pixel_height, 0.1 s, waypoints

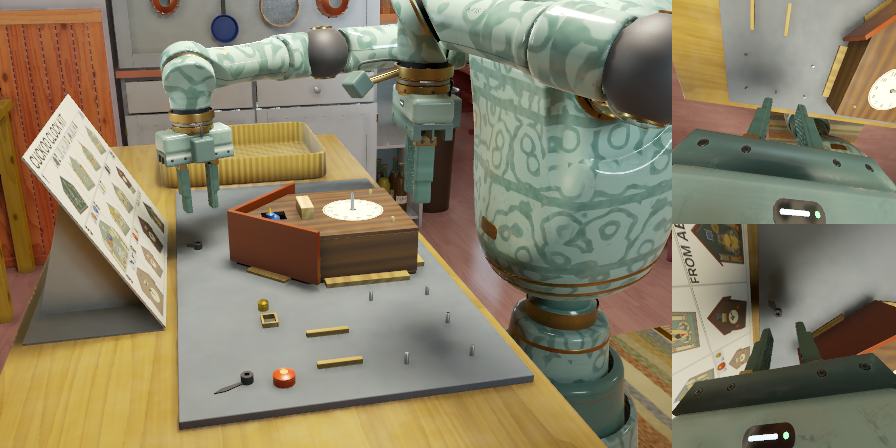R -222 383 1079, 2 100 0, 86 -1 52, 33. L 99 278 832, -1 100 -1, -14 0 99, 33. Base. Camera 475, 0 36 93, 100 1 0

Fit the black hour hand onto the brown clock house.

R196218063500499502500 L416187198500501500500 B500500500
